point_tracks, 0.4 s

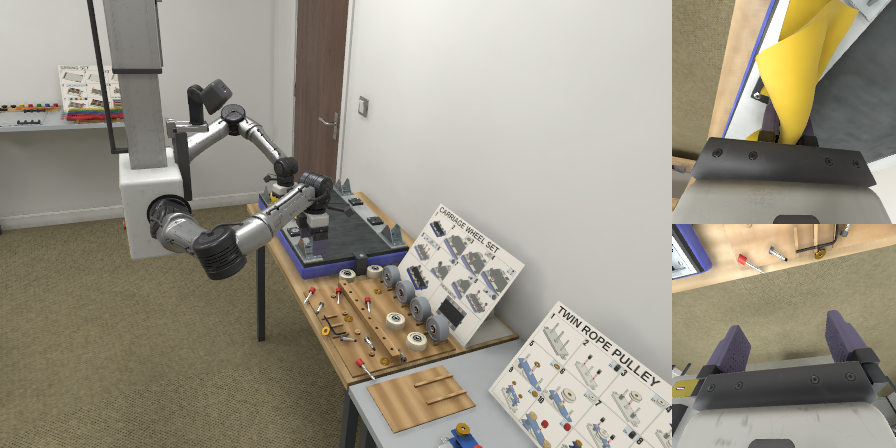R -67 51 1348, -7 89 46, 38 45 -81, 94. L -209 -70 1920, -8 88 46, 73 -26 63, 13. Base. Camera 932, 7 -88 -46
0: (313.8, 203.0, 1.292)
1: (305.3, 231.5, 1.394)
2: (318.8, 250.5, 1.302)
10: (284.8, 178.8, 1.865)
11: (287.2, 204.9, 1.930)
12: (280.8, 206.8, 1.910)
base: (0.000, 0.000, 0.000)

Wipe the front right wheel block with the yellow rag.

0: (313.6, 203.0, 1.293)
1: (305.1, 231.5, 1.394)
2: (318.7, 250.5, 1.302)
10: (284.1, 176.5, 1.889)
11: (285.9, 202.6, 1.952)
12: (280.9, 204.1, 1.936)
